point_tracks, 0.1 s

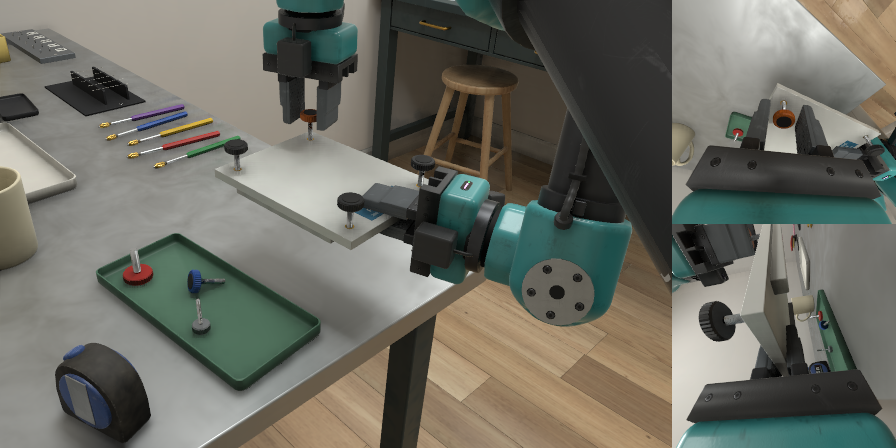R 42 -18 600, -89 -27 38, -3 84 54, 10. L -30 -132 702, -2 85 53, 90 24 -36, 34. Camera 405, 3 -85 -53
0: (492.6, 238.4, 0.555)
1: (377.1, 192.3, 0.592)
2: (375.1, 217.6, 0.608)
10: (309.2, 6.3, 0.639)
11: (329.9, 115.6, 0.693)
12: (289.8, 107.7, 0.712)

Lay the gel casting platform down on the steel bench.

0: (492.1, 238.7, 0.555)
1: (376.6, 195.7, 0.594)
2: (375.1, 212.6, 0.605)
10: (309.3, 7.3, 0.639)
11: (323.4, 119.3, 0.685)
12: (296.4, 105.7, 0.720)
